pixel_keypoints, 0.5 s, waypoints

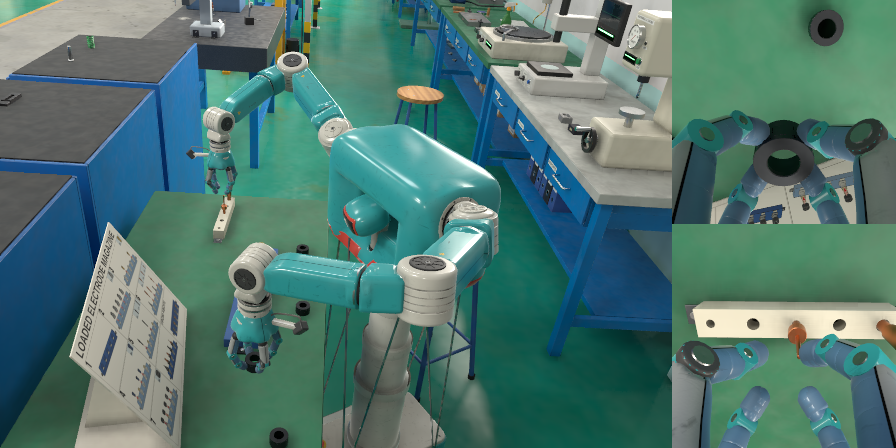R -346 -110 1734, -6 87 50, 71 -32 63, 32, tips 0 -23 123, 22 0 123, 0 23 123, -23 0 123. L -153 258 1081, -7 85 52, 50 48 -72, 29, tips 0 21 123, 21 0 122, 0 -22 123, -21 0 123. Base. Camera 936, 7 -86 -51

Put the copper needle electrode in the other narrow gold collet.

R385396512379454510395446513t500500500i500500500m500500500r500500500 L418628500422710505415693495t499480490i478500488m494526486r529499483 B500500500
